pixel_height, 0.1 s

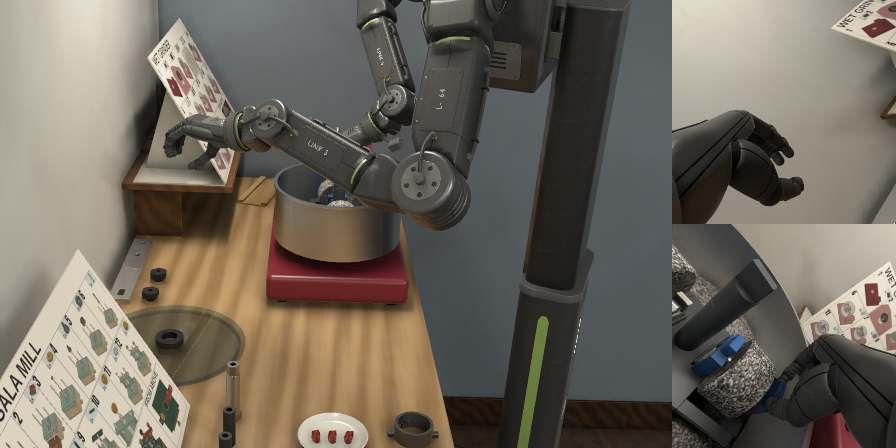R 32 618 1647, -13 97 22, -99 -12 -7, 7, tips 13 26 104, 13 53 105, 6 38 53, -9 36 47, -18 35 43. L -234 492 1370, -53 82 22, 75 57 -32, 22, tips 12 -22 104, 18 -57 106, 3 -57 106, -11 -58 102, -23 -59 92. Base. Camera 795, 2 40 91, 100 -5 0

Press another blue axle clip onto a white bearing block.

R334176173500500491493t501514495i502487496m500500500r500500500l500500500 L185156303i500500500m500500500l499500500 B500500500
